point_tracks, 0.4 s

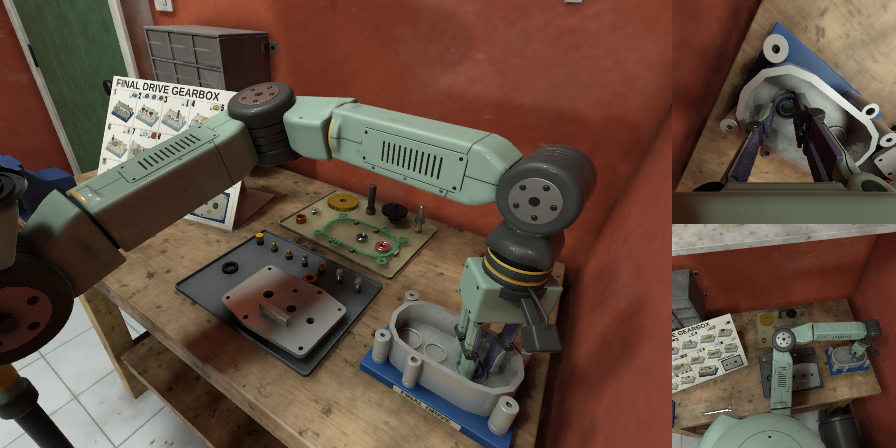R 186 175 443, -2 84 54, -100 -2 -2, 25. Base. Camera 432, 4 -84 -54
0: (504.9, 289.0, 0.379)
1: (495.3, 357.4, 0.443)
2: (460.7, 357.0, 0.443)
base: (0.000, 0.000, 0.000)

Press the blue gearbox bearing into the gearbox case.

0: (506.5, 285.9, 0.377)
1: (496.3, 355.0, 0.442)
2: (461.9, 354.6, 0.441)
